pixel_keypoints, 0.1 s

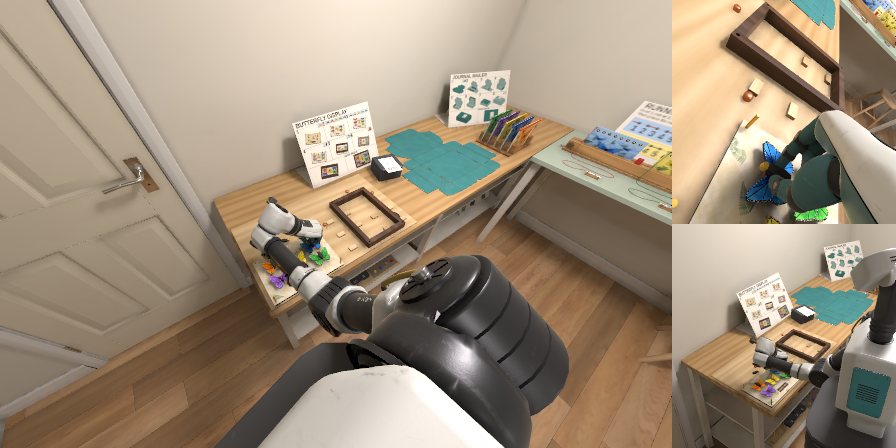R -93 64 856, -1 66 75, 87 -36 33, 2, tips 15 36 124, 16 59 125, 7 45 63, -10 43 56, -22 42 51. Base. Head -46 49. Camera 739, 0 -66 -75

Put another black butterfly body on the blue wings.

R472492500470527498478522502t500496500i500504500m500500500r500499500l501500501 B500500500
